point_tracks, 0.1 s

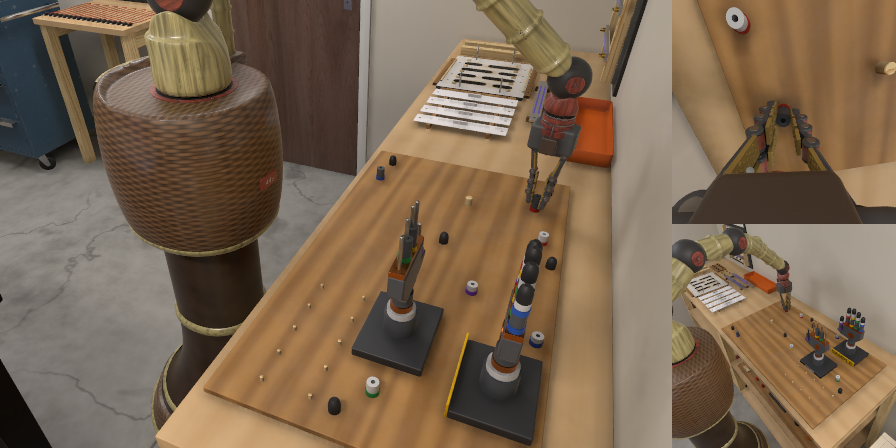R 462 -64 1183, 0 81 58, -84 -31 44, 17. Base. Camera 693, 0 -81 -58
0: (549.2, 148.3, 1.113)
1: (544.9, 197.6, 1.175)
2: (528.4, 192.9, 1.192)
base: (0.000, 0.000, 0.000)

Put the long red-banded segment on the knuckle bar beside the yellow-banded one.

0: (550.1, 144.7, 1.106)
1: (545.1, 194.3, 1.169)
2: (529.7, 190.0, 1.184)
